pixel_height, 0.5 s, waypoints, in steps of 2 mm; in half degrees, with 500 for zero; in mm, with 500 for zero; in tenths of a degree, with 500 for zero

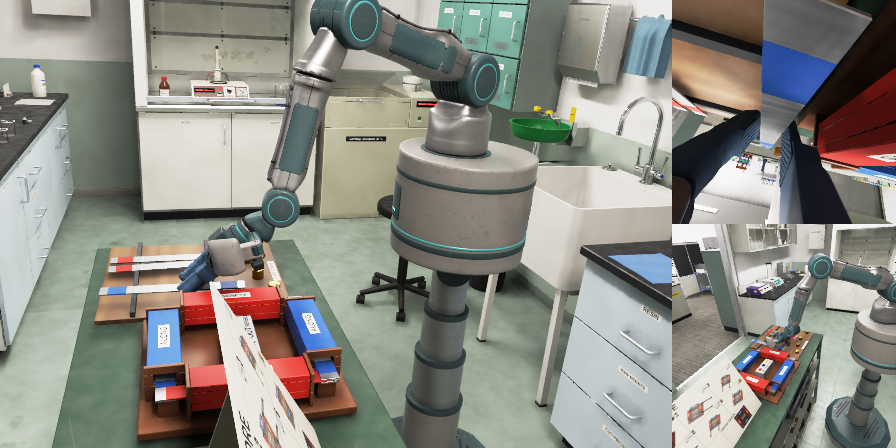R -263 547 1059, -72 68 -17, 23 0 -97, 29. Base. Camera 1492, 2 35 94, 100 -6 0

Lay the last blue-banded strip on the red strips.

R183283476500483501471
